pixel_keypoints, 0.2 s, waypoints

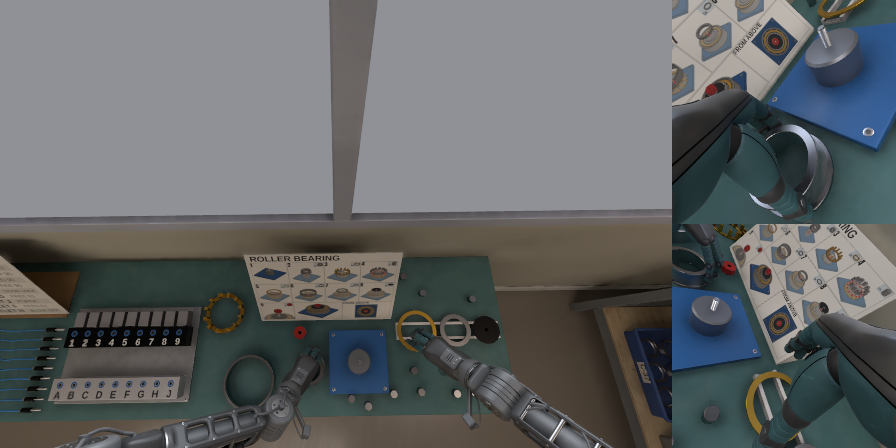R 250 358 816, -1 36 93, -72 -65 25, 96, tips 15 -12 123, 21 106 124, 4 106 125, -13 107 122. L -78 440 908, 0 35 93, -49 81 -31, 82, tips 16 3 125, 21 -94 125, 4 -95 125, -13 -90 121. Base. Head 0 69. Camera 1031, 0 -36 -93

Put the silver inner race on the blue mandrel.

R605699500t500500500i500500500r500500500 L470721497466736500481694495t500468502i499525499m500516499r500507500 B500500500
